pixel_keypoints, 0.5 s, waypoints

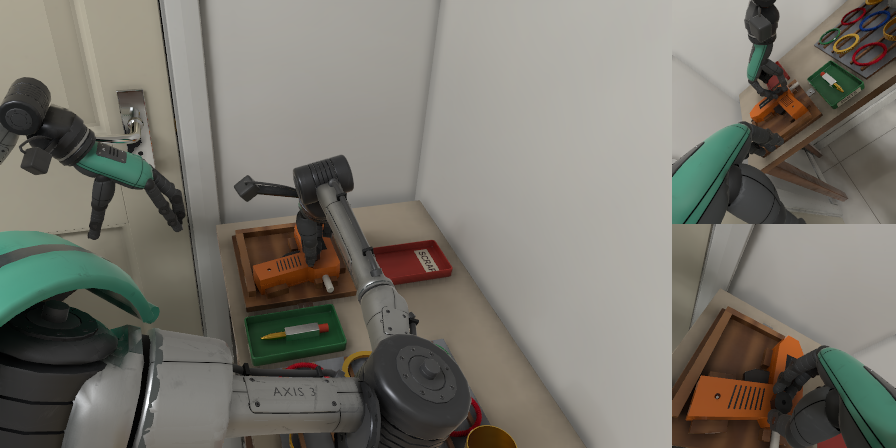R -39 46 965, -3 83 56, -2 -56 83, 17, tips 16 32 124, 24 63 125, 5 64 125, -9 40 58, -21 40 53. L -294 5 887, -3 81 58, -97 12 -22, 96, tips 15 12 123, 21 -106 124, 4 -106 125, -13 -107 122, -28 -104 102. Base. Camera 659, 3 -81 -58

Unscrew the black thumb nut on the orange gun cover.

R476445500482544512470537490t499515495i499494499m501493498r499502498l500501499 L287397501 B500500500
